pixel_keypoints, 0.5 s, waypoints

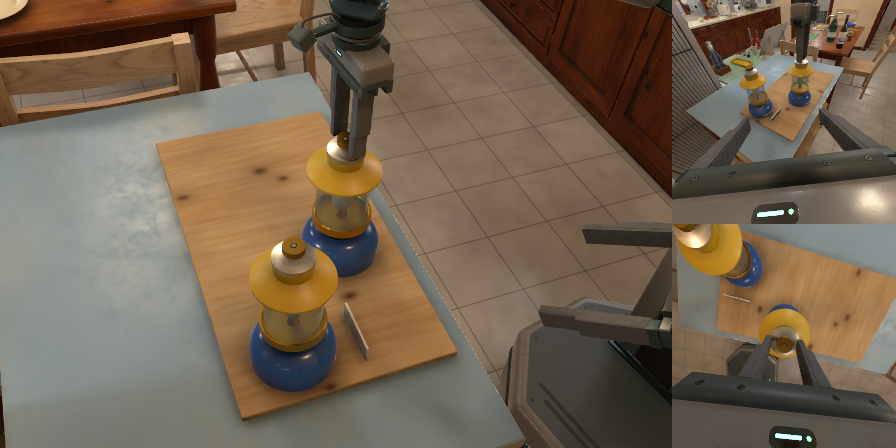R 18 -125 1042, -5 68 73, -45 -67 60, 46. L 275 57 826, -73 -3 68, 53 -65 55, 128. Camera 929, 5 -69 -73

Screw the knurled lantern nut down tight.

R517242480523370481502330482 L845586500
